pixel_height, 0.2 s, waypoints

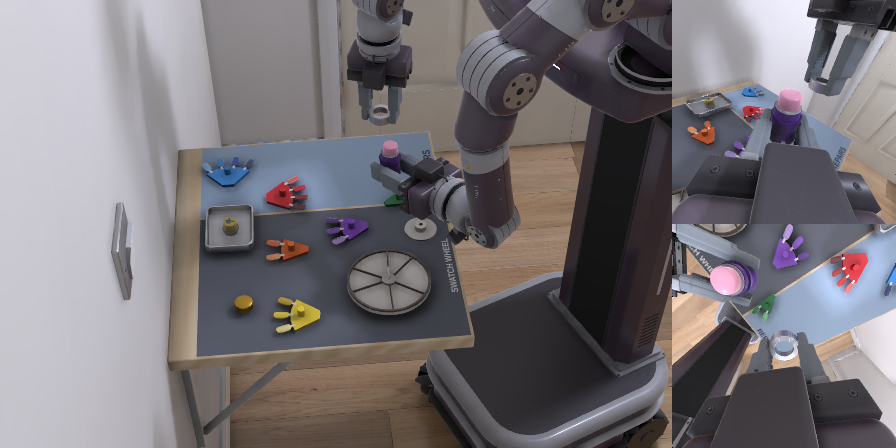R 36 1068 1353, 1 100 1, -96 1 28, 36. L 45 1109 1264, -66 14 73, 74 0 67, 33. Base. Camera 1244, -2 70 71, 100 3 0

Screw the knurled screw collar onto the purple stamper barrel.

R381110193499481500490 L387165135500500500467 B500500500
